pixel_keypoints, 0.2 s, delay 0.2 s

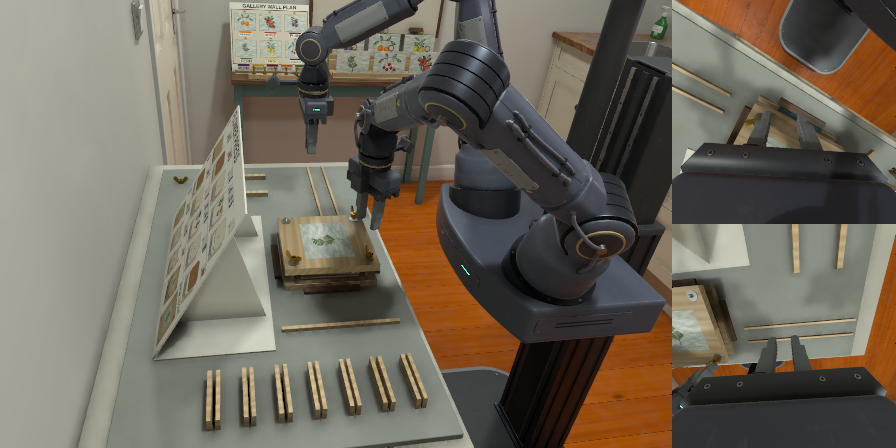R -57 -178 1210, -6 85 53, -18 -53 83, 20. L 67 -12 1103, -7 84 54, 59 47 -66, 36. Base. Camera 656, 7 -84 -53

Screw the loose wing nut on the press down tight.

R476306500 L526415491530501495512485488 B500500500
